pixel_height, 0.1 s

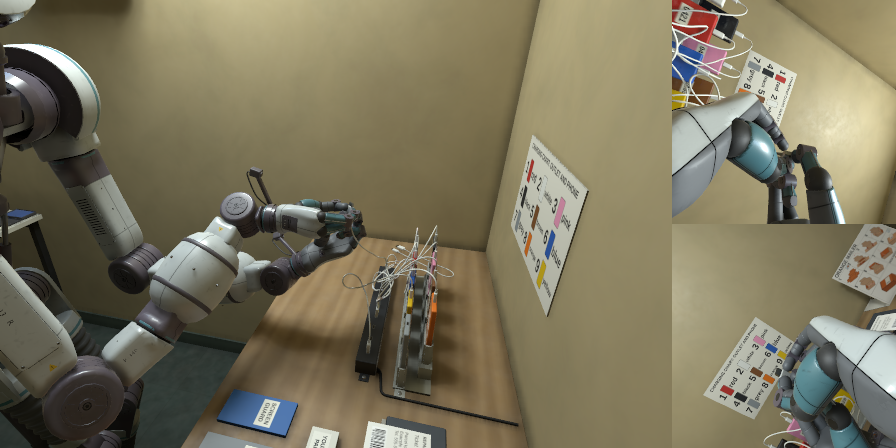R 43 351 794, 89 1 45, 45 0 -89, 2, tips 25 42 134, 27 73 135, 9 56 79. L 37 369 797, 30 -86 -41, -92 -16 -36, 3, tips 22 -41 153, 24 -76 154, 8 -54 92. Base. Camera 718, 1 44 90, 100 -2 0

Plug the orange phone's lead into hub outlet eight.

R351210367500500500498t500509496i501492495m500500500 L348216351500500500505t499503500i500498500m500500501 B500500500
